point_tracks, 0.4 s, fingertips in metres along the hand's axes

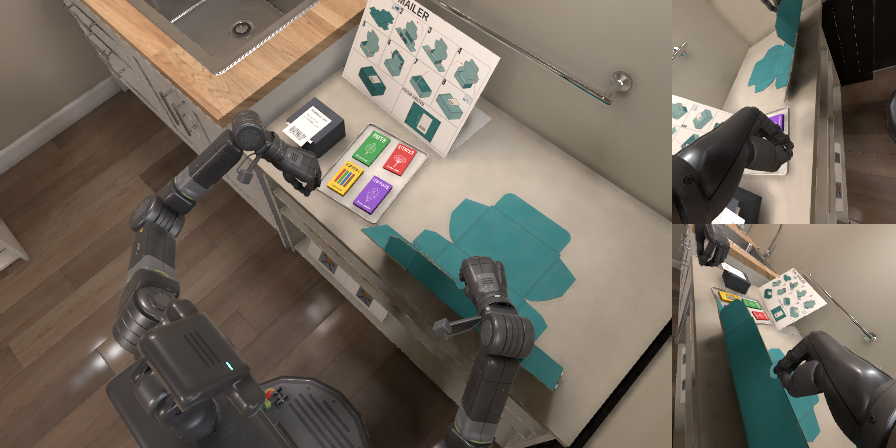R 271 114 1072, 6 16 99, -9 -98 16, 0, tips 12 44 122, 22 50 126, 4 53 126, -12 51 121, -28 53 109. L -76 -83 1271, 9 45 89, -97 -18 18, 0, tips 15 -41 124, 21 -52 126, 4 -49 125, -12 -51 122, -28 -53 109. Base. Camera 1979, -9 -45 -89
0: (478.3, 274.9, 0.954)
1: (466.5, 283.1, 1.071)
2: (465.2, 273.4, 1.074)
3 thumb: (0.012, 0.044, 0.122)
4 index: (0.022, 0.050, 0.126)
5 middle: (0.004, 0.053, 0.126)
6 ring: (-0.012, 0.051, 0.121)
7 little: (-0.028, 0.053, 0.109)
10: (296.6, 161.9, 1.164)
11: (300.1, 188.5, 1.272)
12: (307.9, 189.8, 1.269)
13 thumb: (0.015, -0.041, 0.124)
14 index: (0.021, -0.052, 0.126)
15 middle: (0.004, -0.049, 0.125)
16 ring: (-0.012, -0.051, 0.122)
17 little: (-0.028, -0.053, 0.109)
base: (0.000, 0.000, 0.000)

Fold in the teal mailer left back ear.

0: (460.4, 294.3, 0.960)
1: (451.6, 300.9, 1.076)
2: (450.9, 290.9, 1.080)
3 thumb: (0.014, 0.044, 0.122)
4 index: (0.023, 0.050, 0.125)
5 middle: (0.004, 0.052, 0.125)
6 ring: (-0.012, 0.052, 0.121)
10: (296.6, 162.1, 1.164)
11: (300.1, 188.6, 1.272)
12: (307.9, 189.9, 1.268)
13 thumb: (0.016, -0.044, 0.123)
14 index: (0.021, -0.048, 0.124)
15 middle: (0.005, -0.049, 0.124)
16 ring: (-0.012, -0.052, 0.122)
